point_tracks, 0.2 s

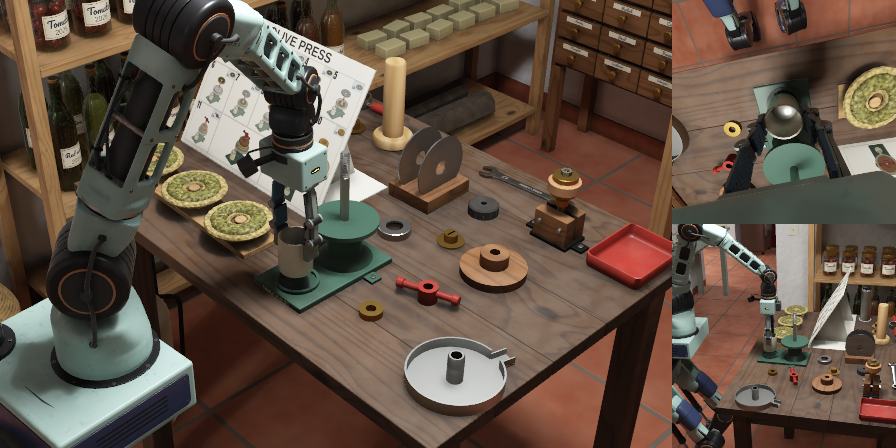R -66 26 1682, 0 83 56, -73 -38 56, 56. Base. Camera 1059, 0 -83 -56
0: (292.9, 176.3, 1.614)
1: (311.4, 247.9, 1.660)
2: (278.5, 229.9, 1.703)
base: (0.000, 0.000, 0.000)

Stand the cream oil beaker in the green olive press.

0: (292.7, 180.6, 1.619)
1: (308.7, 250.3, 1.669)
2: (280.8, 234.8, 1.705)
